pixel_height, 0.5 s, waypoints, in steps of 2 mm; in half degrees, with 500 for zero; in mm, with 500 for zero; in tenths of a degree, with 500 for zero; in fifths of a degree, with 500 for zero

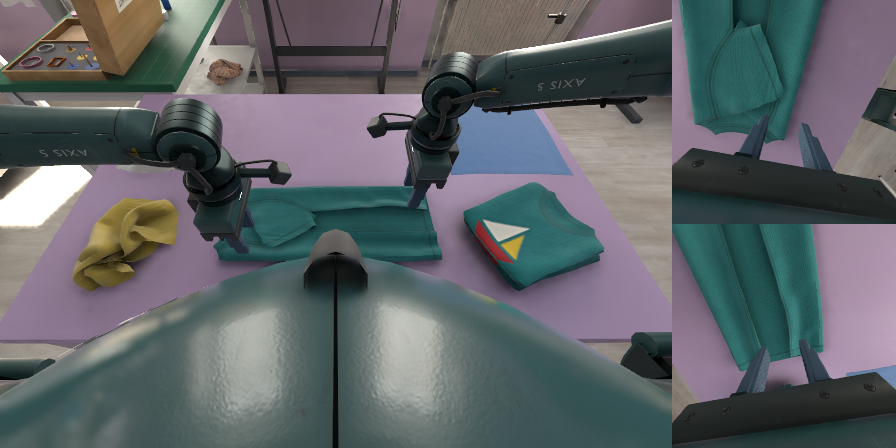R 145 408 337, 0 100 1, 0 -1 100, 42. L -158 410 242, 0 100 -1, 0 -1 -100, 42. Base. Head 0 57. Camera 1310, 0 84 54, 100 0 0

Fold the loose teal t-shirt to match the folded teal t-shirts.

R411190451 L243234450 B500521500
